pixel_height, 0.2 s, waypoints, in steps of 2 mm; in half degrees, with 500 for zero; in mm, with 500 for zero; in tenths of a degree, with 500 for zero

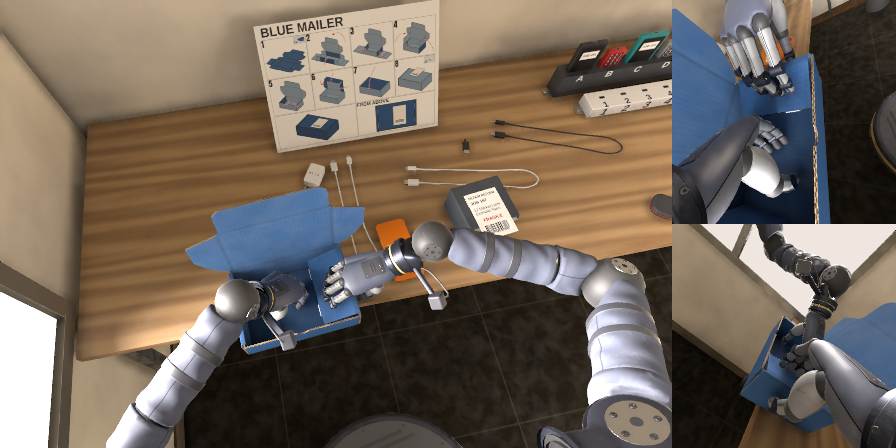R 18 914 288, -29 95 -8, -92 -30 -26, 48, tips 15 16 124, 21 79 126, 5 80 126, -12 78 122, -28 80 109. L -111 954 272, -12 98 -13, -67 -18 -72, 47, tips 15 -16 125, 21 -78 125, 4 -78 125, -12 -78 121, -28 -80 109. Base. Camera 1777, -1 89 45, 100 1 0

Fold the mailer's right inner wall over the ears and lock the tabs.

R346298426505500481498t500500500i500499500m499499500r500500500l500500500 L284315405497500503505t500500500i500489501m500500500l500500500 B500500500
